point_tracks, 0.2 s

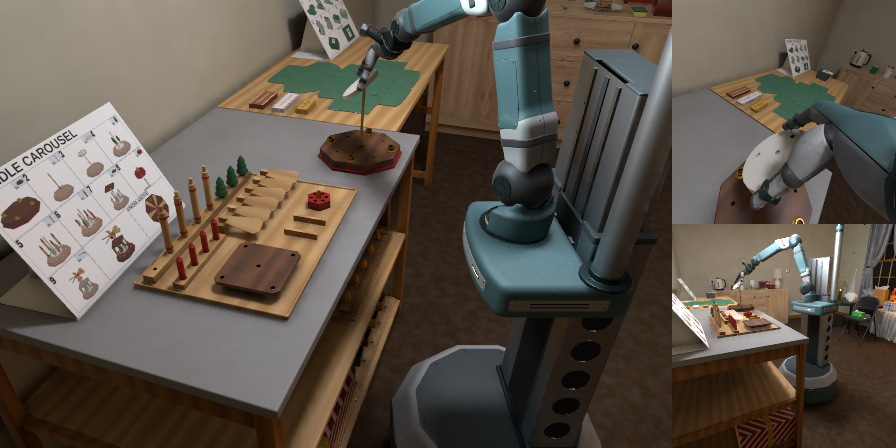R 68 -398 1476, -48 70 54, 9 -57 82, 96, tips 15 -15 122, 21 99 126, 4 111 124. Base. Camera 1486, -1 -83 -56
0: (382.9, 39.3, 1.412)
1: (358.9, 85.4, 1.429)
2: (361.0, 70.6, 1.524)
3: (0.015, -0.015, 0.122)
4: (0.021, 0.099, 0.126)
5: (0.004, 0.111, 0.124)
base: (0.000, 0.000, 0.000)

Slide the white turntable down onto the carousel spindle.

0: (385.6, 40.1, 1.408)
1: (359.0, 84.6, 1.430)
2: (362.3, 70.1, 1.518)
3: (0.014, -0.013, 0.122)
4: (0.021, 0.101, 0.125)
5: (0.004, 0.108, 0.124)
base: (0.000, 0.000, -0.001)
